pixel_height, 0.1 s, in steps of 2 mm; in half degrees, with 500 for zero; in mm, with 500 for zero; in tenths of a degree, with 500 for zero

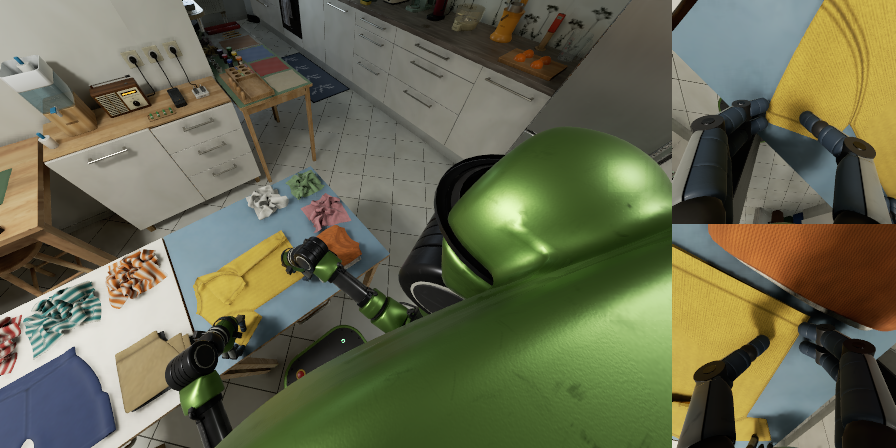R -133 797 285, 0 100 0, 93 0 -37, 32, tips 0 -25 145, 12 24 146, -12 24 146. L -302 796 69, 1 100 0, 8 0 100, 34, tips 0 26 145, 12 -25 147, -12 -25 147. Base. Camera 1637, 0 85 53, 100 0 0

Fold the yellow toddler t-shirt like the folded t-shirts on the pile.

R299272419500500500499t500501500i500499500m500499500 L240337420500500500499t500500500i500499500m500500500 B500500500
